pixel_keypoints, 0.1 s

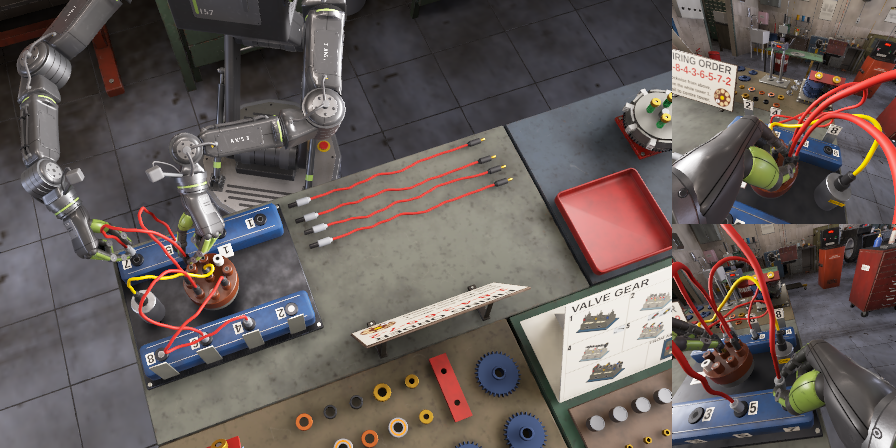R -455 54 1413, 71 28 65, -2 93 -37, 4, tips 15 35 123, 16 62 125, 7 45 62, -10 43 56, -22 42 50. L -309 66 1355, -42 80 43, -80 -56 24, 3, tips 15 -34 124, 16 -58 125, 6 -45 62, -10 -43 56, -22 -42 50. Base. Camera 1458, 0 -40 -92

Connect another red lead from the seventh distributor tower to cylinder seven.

R240516508293533507292543508t501508498i501492498m500499501r500500500l500500500 L372480509350545508356552509t501491497i501510497m500500500r500500500l500500500 B500500500
